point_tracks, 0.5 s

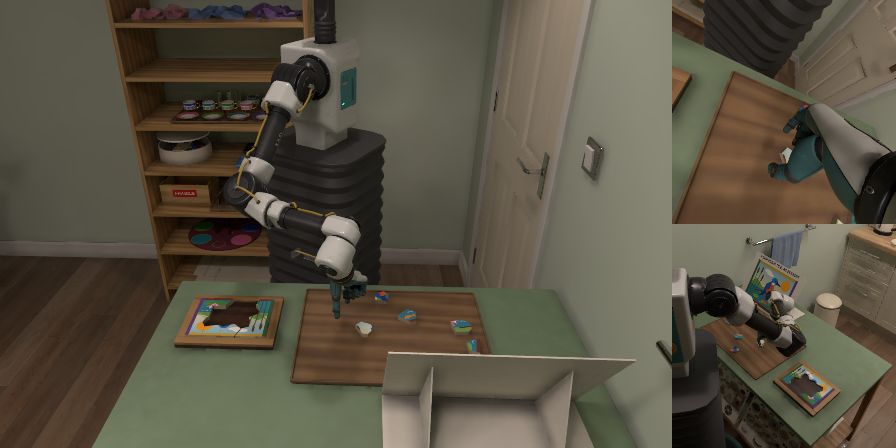R 16 209 1326, -3 91 41, 37 -37 85, 36, tips 15 12 124, 14 82 125, 7 43 74, -10 40 66, -22 39 59. Base. Camera 898, -1 -88 -48
0: (343.1, 263.7, 1.277)
1: (337.4, 310.7, 1.303)
2: (345.4, 299.5, 1.350)
3: (0.015, 0.012, 0.124)
4: (0.014, 0.082, 0.125)
5: (0.007, 0.043, 0.074)
6: (-0.010, 0.040, 0.066)
7: (-0.022, 0.039, 0.059)
base: (0.000, 0.000, 0.000)

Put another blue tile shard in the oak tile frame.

0: (384.5, 265.3, 1.269)
1: (374.1, 310.3, 1.304)
2: (388.2, 301.2, 1.341)
3: (0.015, 0.011, 0.124)
6: (-0.010, 0.040, 0.065)
7: (-0.021, 0.039, 0.059)
